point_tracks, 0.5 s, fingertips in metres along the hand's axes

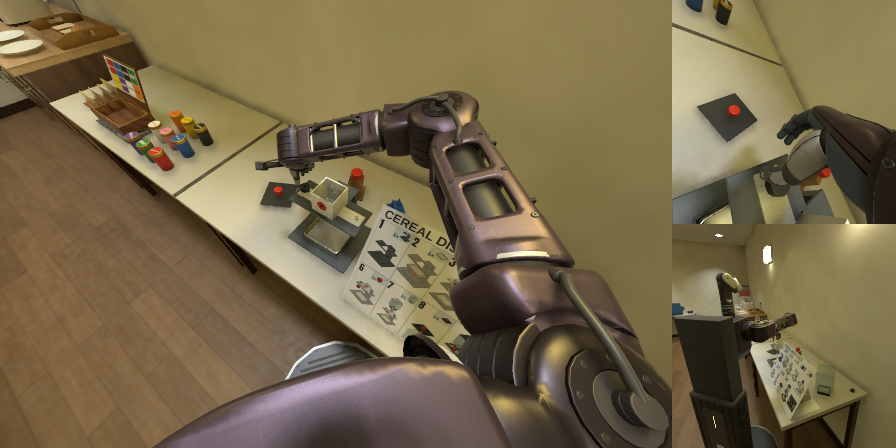R -103 -129 641, 0 57 82, -8 -82 57, 42, tips 17 10 105, 20 64 105, 6 64 105, -8 34 56, -18 32 50. Base. Camera 641, 0 -56 -83
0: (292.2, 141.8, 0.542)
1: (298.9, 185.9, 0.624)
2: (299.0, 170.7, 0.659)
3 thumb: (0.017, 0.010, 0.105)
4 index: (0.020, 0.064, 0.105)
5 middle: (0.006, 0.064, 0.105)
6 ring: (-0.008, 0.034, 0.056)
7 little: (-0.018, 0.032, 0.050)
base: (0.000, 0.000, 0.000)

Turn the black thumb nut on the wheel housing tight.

0: (302.5, 141.5, 0.544)
1: (307.8, 184.1, 0.629)
2: (307.5, 171.3, 0.658)
3 thumb: (0.010, 0.020, 0.104)
4 index: (0.020, 0.065, 0.105)
5 middle: (0.006, 0.065, 0.105)
6 ring: (-0.008, 0.034, 0.055)
7 little: (-0.017, 0.032, 0.050)
